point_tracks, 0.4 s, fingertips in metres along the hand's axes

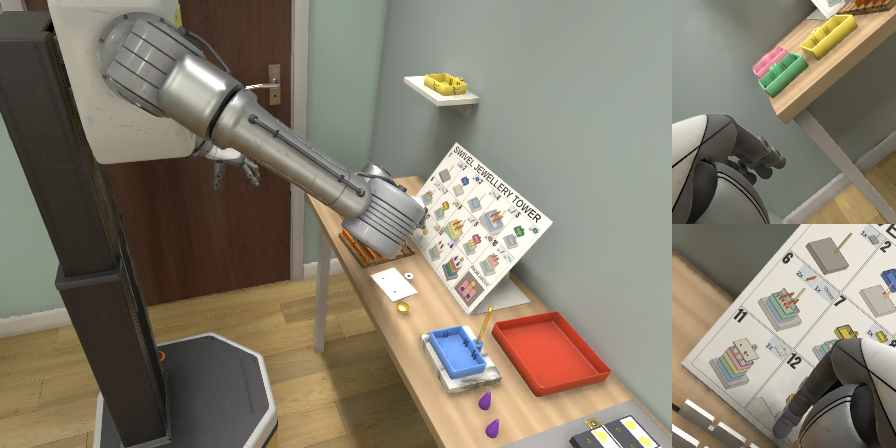R 190 22 1188, 6 78 62, 91 -31 29, 3, tips 16 37 134, 17 65 136, 7 47 80, -11 43 71. L -310 -121 1370, 4 76 65, -96 22 -19, 104, tips 9 10 133, 25 -112 135, 7 -113 135, -11 -113 131. Base. Camera 1550, 6 -81 -58
0: (407.1, 194.6, 1.113)
1: (401.6, 232.4, 1.185)
2: (409.0, 229.7, 1.191)
3 thumb: (0.016, 0.037, 0.134)
4 index: (0.017, 0.065, 0.136)
5 middle: (0.007, 0.047, 0.080)
6 ring: (-0.011, 0.043, 0.071)
10: (227.5, 150.9, 1.292)
11: (215.4, 188.3, 1.358)
12: (255.1, 180.2, 1.382)
13 thumb: (0.009, 0.010, 0.133)
14 index: (0.025, -0.112, 0.135)
15 middle: (0.007, -0.113, 0.135)
16 ring: (-0.011, -0.113, 0.131)
base: (0.000, 0.000, 0.000)

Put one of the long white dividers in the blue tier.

0: (405.8, 201.2, 1.125)
1: (400.5, 238.2, 1.196)
2: (407.9, 235.4, 1.203)
3 thumb: (0.016, 0.036, 0.135)
4 index: (0.016, 0.065, 0.135)
5 middle: (0.006, 0.047, 0.081)
6 ring: (-0.011, 0.044, 0.071)
10: (227.6, 150.9, 1.292)
11: (215.4, 188.3, 1.358)
12: (255.1, 180.2, 1.382)
